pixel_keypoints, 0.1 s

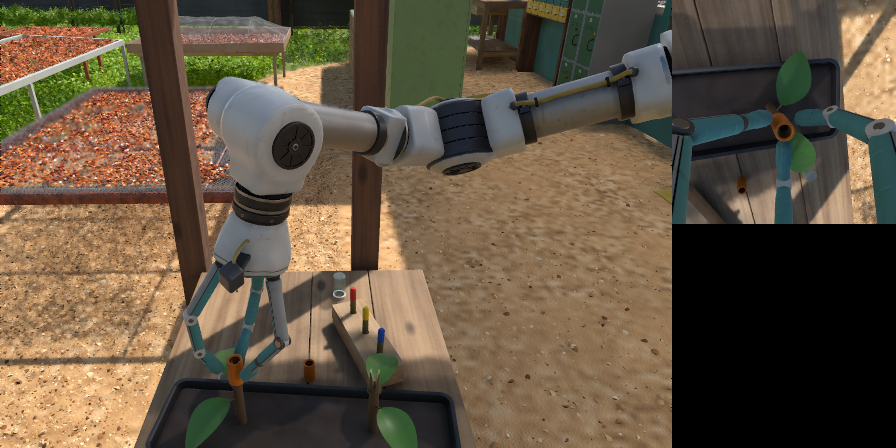R -123 169 619, -21 89 41, -77 -41 49, 25, tips 0 -20 199, 16 9 199, -17 9 200. Base. Camera 1390, 0 -88 -47

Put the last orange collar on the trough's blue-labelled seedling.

R415545489417691485385655495t500495500i505502500m495503500 B500500500
